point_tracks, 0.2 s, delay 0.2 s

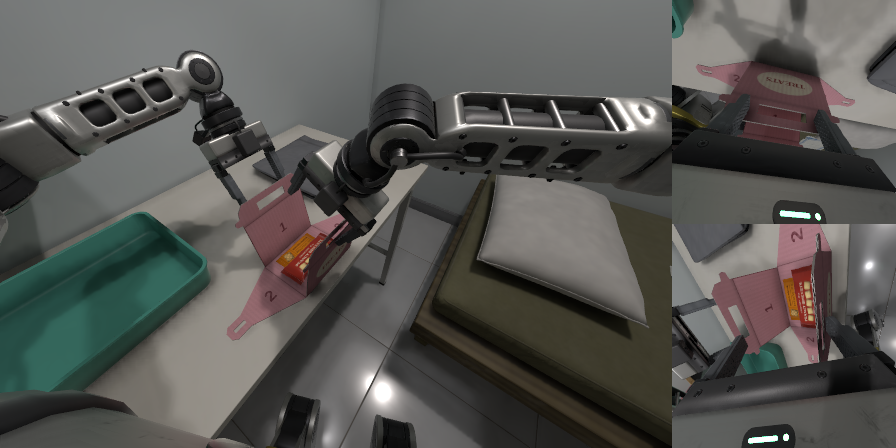R -29 -18 396, -44 36 82, 68 73 5, 110. L -144 -66 465, 37 81 46, 59 -58 56, 90. Base. Head 11 46. Camera 430, 0 -70 -72
0: (353.4, 175.9, 0.297)
1: (291.9, 184.8, 0.393)
2: (343.5, 240.0, 0.399)
10: (229.7, 131.8, 0.410)
11: (283.3, 177.6, 0.496)
12: (241.7, 205.2, 0.434)
base: (0.000, 0.000, 0.000)
head: (0.199, 0.799)

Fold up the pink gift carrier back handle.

0: (335.0, 169.6, 0.311)
1: (277.5, 174.6, 0.402)
2: (325.9, 230.3, 0.416)
10: (239.3, 147.7, 0.424)
11: (298.9, 186.5, 0.482)
12: (258.2, 216.3, 0.420)
